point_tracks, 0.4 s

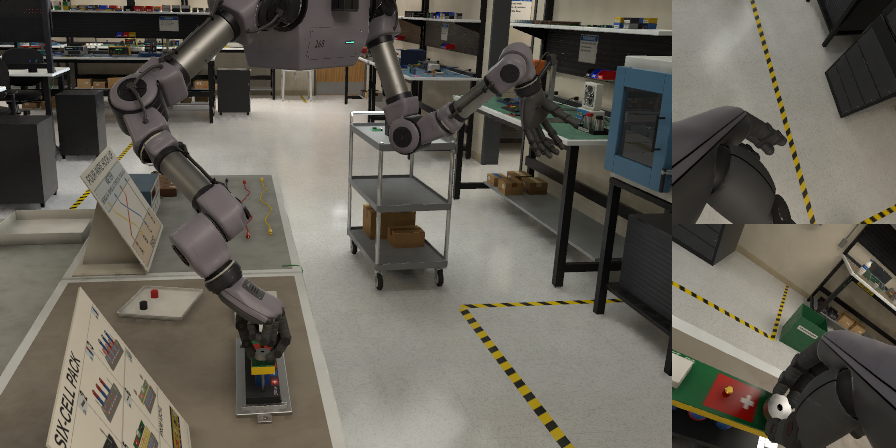R -128 218 1235, -4 96 29, 100 5 -5, 19, tips 14 31 124, 22 66 125, 5 63 125, -11 40 60, -27 38 56. L 558 -215 1748, 64 71 -30, 4 -42 -91, 96, tips 15 12 123, 26 -105 124, 5 -106 125, -16 -106 122, -40 -102 103. Base. Camera 672, 2 -96 -29
0: (260.9, 284.6, 1.200)
1: (249.3, 348.9, 1.236)
2: (271.6, 350.3, 1.234)
3: (0.014, 0.031, 0.124)
4: (0.022, 0.066, 0.125)
5: (0.005, 0.063, 0.125)
6: (-0.011, 0.040, 0.060)
7: (-0.027, 0.038, 0.056)
10: (528.9, 102.1, 1.784)
11: (572.4, 121.8, 1.696)
12: (556.6, 147.0, 1.801)
13: (0.015, 0.012, 0.123)
14: (0.026, -0.105, 0.124)
15: (0.005, -0.106, 0.125)
16: (-0.016, -0.106, 0.122)
17: (-0.040, -0.102, 0.103)
base: (0.000, 0.000, 0.000)

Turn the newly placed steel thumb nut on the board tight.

0: (260.8, 284.3, 1.202)
1: (256.0, 347.4, 1.243)
2: (266.7, 351.2, 1.230)
3: (0.018, 0.047, 0.120)
4: (0.021, 0.057, 0.123)
5: (0.005, 0.057, 0.123)
6: (-0.011, 0.041, 0.057)
7: (-0.027, 0.039, 0.053)
10: (528.9, 102.1, 1.784)
11: (572.5, 121.8, 1.696)
12: (556.6, 146.9, 1.801)
